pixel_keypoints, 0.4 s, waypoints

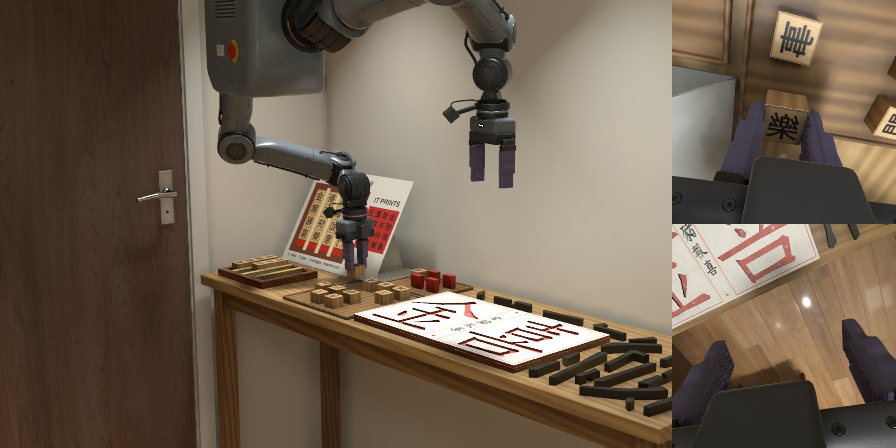R 311 -91 2074, 2 98 19, 41 17 -90, 94. L 52 107 2740, 3 98 19, -78 14 -61, 33. Base. Camera 692, -2 -98 -19

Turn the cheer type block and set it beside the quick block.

R654342500 L491475510489542513493539507 B500500500
